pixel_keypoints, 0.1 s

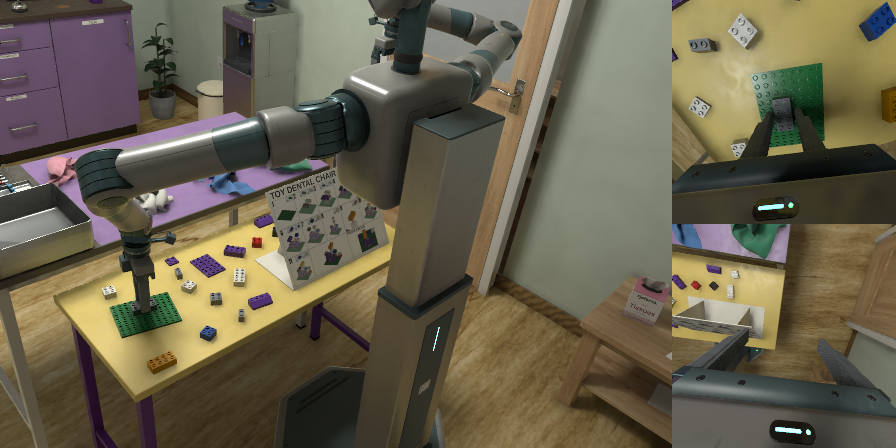R 166 -445 1963, -9 84 54, 72 -32 62, 128. L -521 210 1625, -9 84 54, 50 51 -70, 40. Base. Camera 1134, 9 -84 -54

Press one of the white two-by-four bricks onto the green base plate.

R555241500534301500564289500 L306548493313612493306592494 B500500500
